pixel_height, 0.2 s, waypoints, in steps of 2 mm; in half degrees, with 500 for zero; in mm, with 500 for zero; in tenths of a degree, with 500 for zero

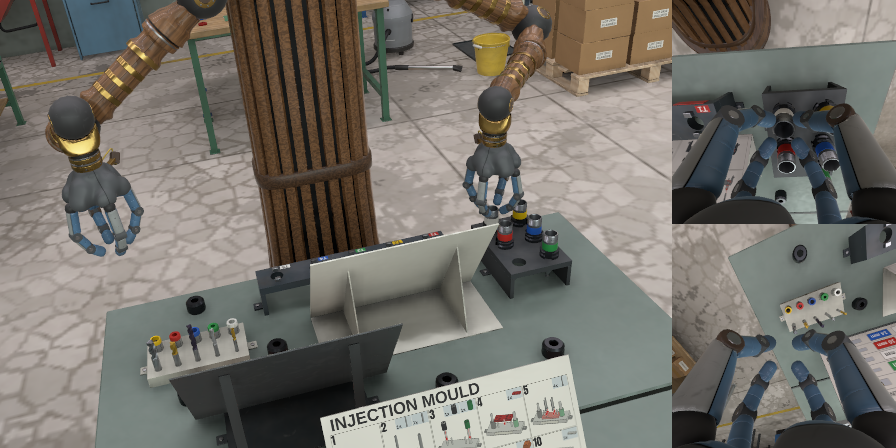R -541 728 1169, 1 100 0, 62 -1 -78, 40, tips 0 -30 179, 30 0 179, 0 30 179, -30 0 179. L 317 915 1494, 0 100 0, 57 0 82, 41, tips 0 31 178, 30 0 177, 0 -30 177, -30 0 177. Base. Camera 1884, -5 53 85, 100 10 0

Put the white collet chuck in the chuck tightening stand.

R113241578500500500501t500500499i500500500m500500500r500500500 L491210476500504500490t500495501i496500501m500504501r504500501
